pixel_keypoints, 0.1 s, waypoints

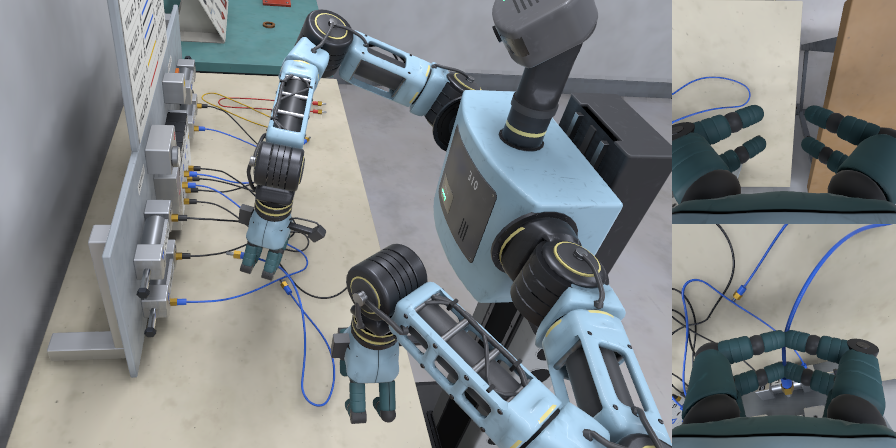R -127 76 967, -19 73 65, -21 62 -76, 0, tips 19 -4 108, 19 6 108, -19 5 108, -19 -5 108. L 33 229 744, -10 75 65, 12 66 -74, 35, tips 19 26 110, 19 -26 110, -19 -26 111, -19 26 110. Base. Camera 842, 11 -75 -65

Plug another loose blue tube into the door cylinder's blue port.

R389490496382561492382573492t500513488i500480480m500481480r500519480 L536668500526774503520726498t500499500i500499500m500500500r500500500 B500500500
